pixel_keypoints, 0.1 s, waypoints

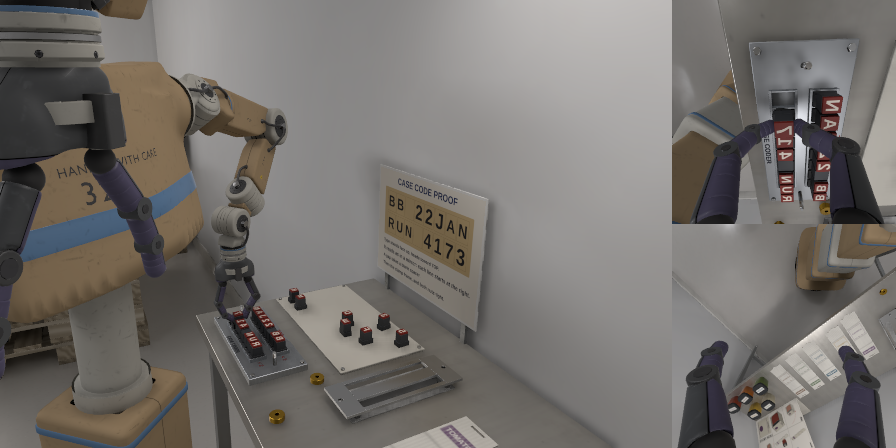R -165 50 335, -1 95 30, 28 -29 92, 126, tips 0 -74 146, 0 74 147. L -236 218 1218, 1 95 30, 89 -14 43, 16, tips 0 17 145, 0 -16 146. Base. Camera 630, 0 -95 -30

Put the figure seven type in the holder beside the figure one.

R223336500154700500319553500i500500500 L399570503406636500397639505t500488495i500519492 B500500500
